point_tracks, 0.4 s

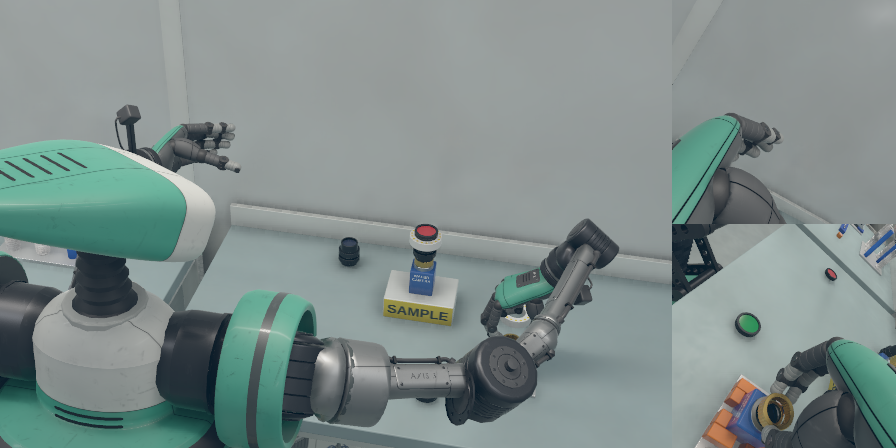R 294 192 1550, 1 83 55, -99 -9 14, 27, tips 15 26 124, 24 67 125, 6 67 125, -10 43 56, -22 42 51. L -170 -122 1497, 96 8 26, 17 57 -81, 96, tips 15 12 123, 21 -106 124, 4 -106 125, -13 -107 122, -28 -104 102. Base. Camera 1126, 1 -82 -57
0: (518.4, 280.5, 1.484)
1: (525.2, 339.3, 1.547)
2: (496.8, 336.4, 1.554)
3: (0.015, 0.026, 0.124)
4: (0.024, 0.067, 0.125)
5: (0.006, 0.067, 0.125)
6: (-0.010, 0.043, 0.056)
7: (-0.022, 0.042, 0.051)
10: (154.2, 139.6, 1.466)
11: (232.6, 165.8, 1.451)
12: (226.6, 129.8, 1.544)
13: (0.015, 0.012, 0.123)
14: (0.021, -0.106, 0.124)
15: (0.004, -0.106, 0.125)
16: (-0.013, -0.107, 0.122)
17: (-0.028, -0.104, 0.102)
base: (0.000, 0.000, 0.000)

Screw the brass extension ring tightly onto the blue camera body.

0: (517.8, 284.1, 1.489)
1: (520.2, 342.1, 1.553)
2: (500.6, 340.1, 1.557)
3: (0.016, 0.031, 0.123)
4: (0.023, 0.063, 0.124)
5: (0.006, 0.064, 0.124)
6: (-0.010, 0.042, 0.057)
7: (-0.021, 0.041, 0.052)
10: (154.0, 139.7, 1.466)
11: (232.4, 165.8, 1.450)
12: (226.4, 129.8, 1.544)
base: (0.000, 0.000, -0.001)
